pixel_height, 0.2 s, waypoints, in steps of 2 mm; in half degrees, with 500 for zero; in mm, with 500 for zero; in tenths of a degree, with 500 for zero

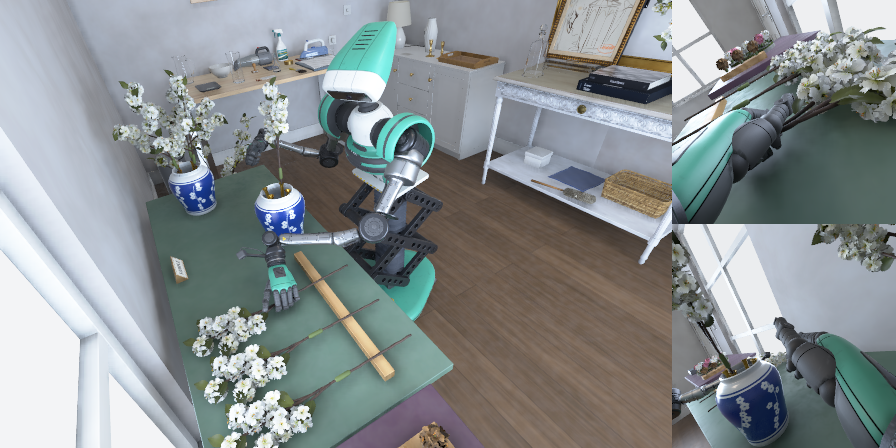R -344 617 1291, 56 31 -77, -66 -39 -64, 0, tips 64 96 79, 23 64 95, 5 66 100, -12 62 95, -30 56 82. L -250 842 698, -6 92 -39, -42 33 85, 0, tips 64 -96 80, 22 -63 93, 6 -50 76, -12 -47 72, -30 -53 80. Base. Camera 1591, -5 60 80, 100 9 0

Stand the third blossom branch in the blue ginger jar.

Rt500500500i500500500m500500500r500500500l500500500 L278309374t494497499i500503497m500500498r500500499l500501498 B500500500
